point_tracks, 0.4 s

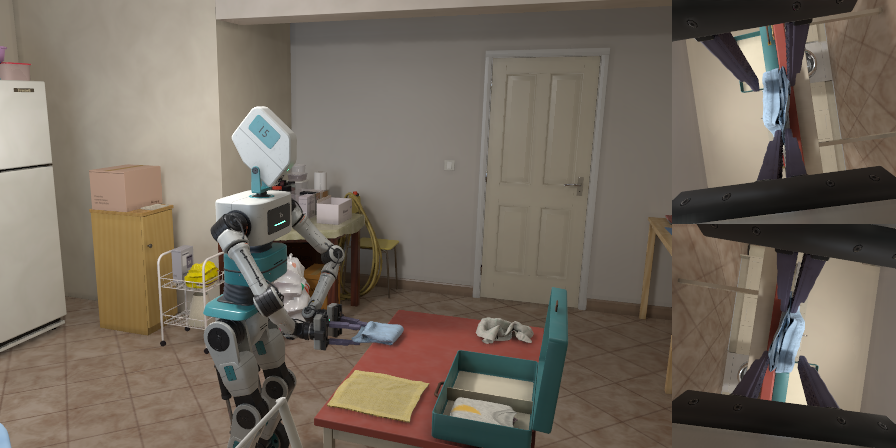R 81 423 2272, 98 4 -18, 0 -98 -21, 52. L 117 408 2365, 87 11 -49, -1 98 21, 6. Base. Camera 895, 0 -98 -21
0: (325.4, 331.6, 2.293)
1: (356.1, 342.7, 2.279)
2: (356.4, 325.0, 2.264)
10: (338.2, 320.1, 2.424)
11: (364.4, 328.8, 2.368)
12: (364.5, 322.7, 2.363)
base: (0.000, 0.000, 0.000)

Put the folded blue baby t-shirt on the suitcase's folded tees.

0: (327.5, 331.4, 2.285)
1: (358.3, 345.0, 2.274)
2: (358.6, 322.2, 2.255)
10: (338.2, 320.1, 2.424)
11: (364.4, 328.2, 2.367)
12: (364.5, 323.3, 2.363)
